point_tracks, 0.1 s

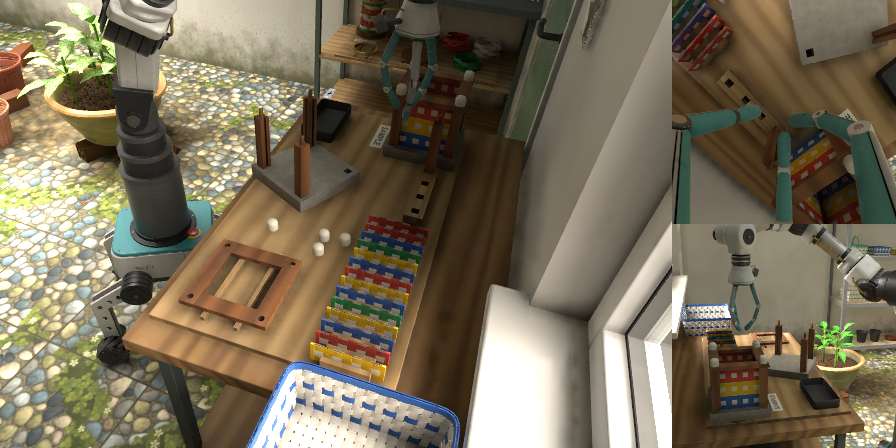R 136 -237 1021, -6 76 64, 1 -65 76, 29, tips 0 -36 199, 11 7 199, -11 7 199. Base. Camera 1481, 5 -75 -67
0: (412.7, 44.8, 0.943)
1: (404.4, 110.1, 1.002)
2: (402.0, 98.5, 1.039)
3: (0.000, -0.036, 0.199)
4: (0.011, 0.007, 0.199)
5: (-0.011, 0.007, 0.199)
base: (0.000, 0.000, 0.000)

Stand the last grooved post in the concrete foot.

0: (445.9, 42.8, 0.967)
1: (433.5, 106.4, 1.026)
2: (436.0, 95.7, 1.063)
